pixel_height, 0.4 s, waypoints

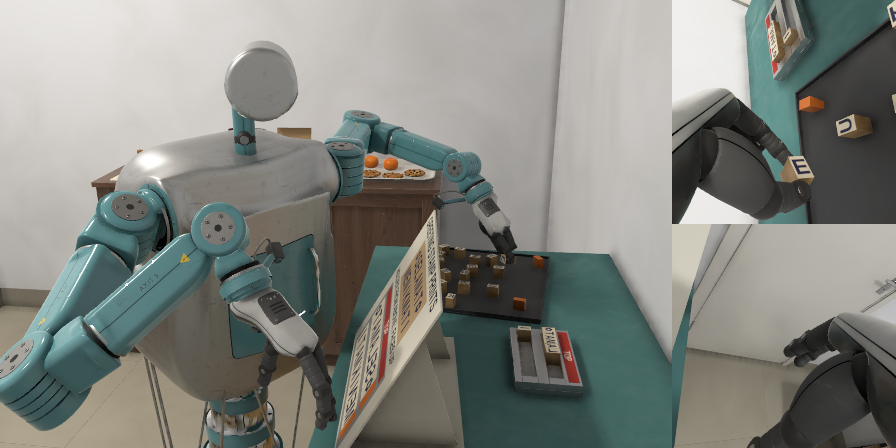R -65 474 732, 0 100 0, 71 0 -71, 96, tips 15 -12 123, 21 106 124, 4 106 125. L 362 561 1399, 40 91 10, -23 0 97, 9, tips 15 -29 124, 15 -63 125, 7 -44 63. Base. Camera 650, -1 32 95, 100 3 0

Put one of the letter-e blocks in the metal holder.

R293394176500500500500 L510256088485471538491t501484495i502515495m500500500 B500500500
